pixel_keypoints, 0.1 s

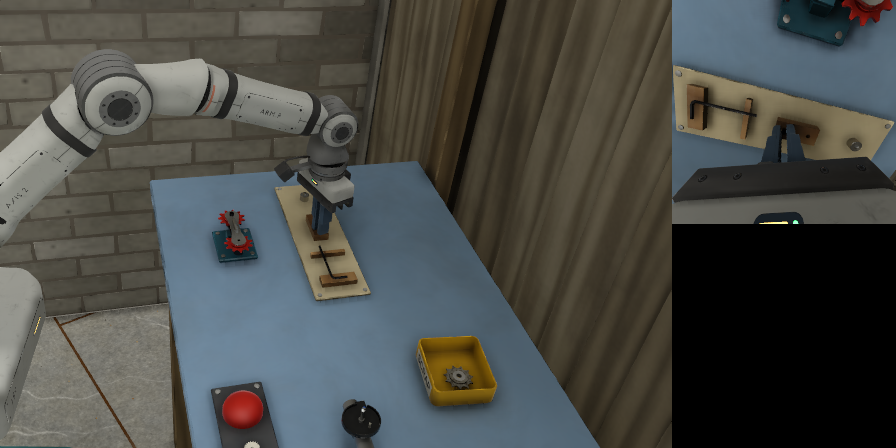R -29 2 1421, -10 78 62, -58 -55 60, 7. Camera 910, 11 -78 -61

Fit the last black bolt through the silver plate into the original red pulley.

R490419499487503501481494498
